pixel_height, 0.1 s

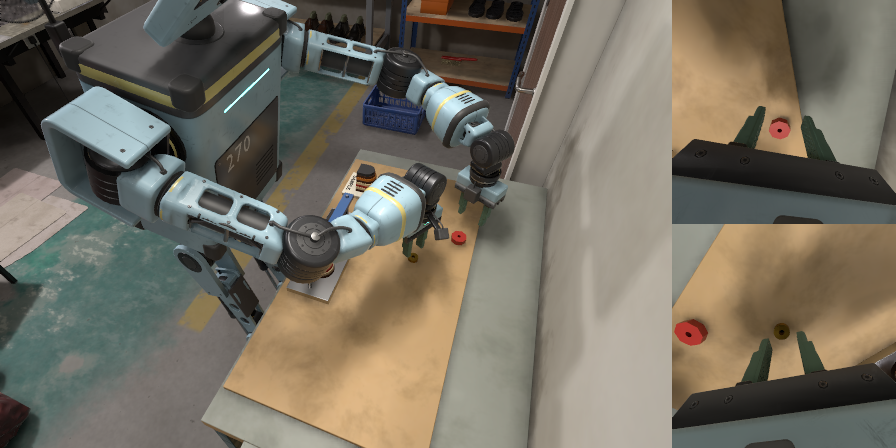R 164 779 642, -1 100 0, -79 -1 -61, 36. L 325 762 733, 0 100 0, 67 0 -74, 51. Base. Camera 840, -3 73 68, 100 4 0

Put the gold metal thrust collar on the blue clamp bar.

R413247058500499499500 L471214077 B500500500
